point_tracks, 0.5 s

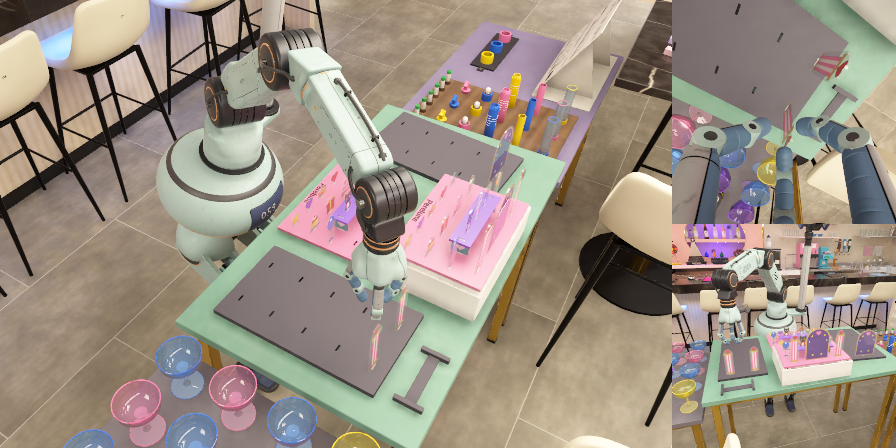R 69 137 1084, -2 72 70, 86 37 -35, 30, tips 0 -23 146, 19 11 147, -20 12 147. Base. Camera 1019, 1 -72 -69
0: (378.6, 254.0, 1.000)
1: (361.7, 294.1, 1.093)
2: (386.2, 305.6, 1.075)
3: (0.000, -0.023, 0.146)
4: (0.019, 0.011, 0.147)
5: (-0.020, 0.012, 0.147)
base: (0.000, 0.000, 0.000)

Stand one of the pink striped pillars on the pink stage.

0: (384.6, 271.8, 0.981)
1: (367.4, 311.9, 1.073)
2: (392.4, 323.9, 1.055)
3: (0.000, -0.023, 0.147)
